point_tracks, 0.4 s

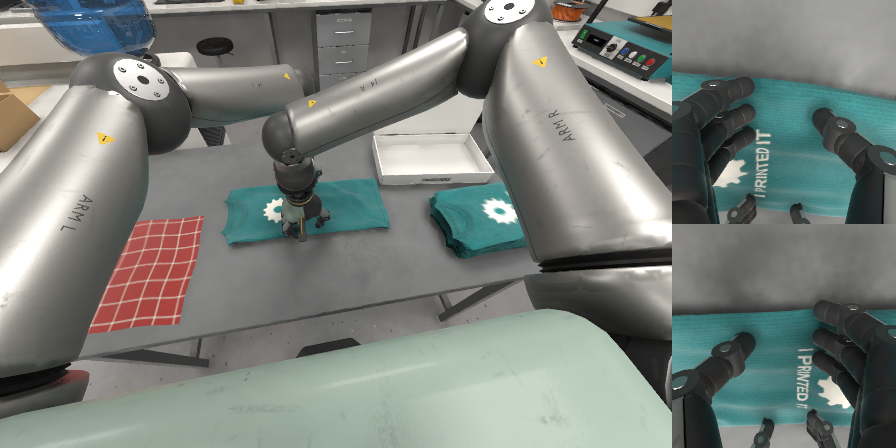R -81 5 620, -2 45 89, -98 15 -10, 45, tips 0 -32 145, 23 31 147, 0 31 147, -23 31 147. L -106 -127 709, 1 60 80, 98 -14 10, 45, tips 0 32 145, 23 -31 146, 0 -31 146, -23 -31 146. Base. Head -10 55. Camera 1317, 0 -57 -82
0: (300.5, 201.7, 0.513)
1: (317.4, 223.0, 0.623)
2: (293.8, 226.5, 0.617)
3: (0.000, -0.032, 0.145)
4: (0.023, 0.031, 0.147)
5: (0.000, 0.031, 0.147)
6: (-0.023, 0.031, 0.147)
10: (295.7, 150.4, 0.612)
11: (311.6, 181.6, 0.712)
12: (291.0, 184.2, 0.706)
13: (0.000, 0.032, 0.145)
14: (0.023, -0.031, 0.146)
15: (0.000, -0.031, 0.146)
16: (-0.023, -0.031, 0.146)
base: (0.000, 0.000, 0.000)
head: (-0.174, 0.961)

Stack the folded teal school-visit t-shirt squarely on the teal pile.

0: (301.2, 203.6, 0.518)
1: (317.8, 224.4, 0.629)
2: (294.3, 227.9, 0.623)
3: (0.000, -0.033, 0.145)
6: (-0.023, 0.030, 0.147)
10: (296.0, 152.2, 0.617)
11: (311.8, 182.9, 0.717)
12: (291.3, 185.5, 0.711)
15: (0.000, -0.030, 0.146)
16: (-0.023, -0.030, 0.146)
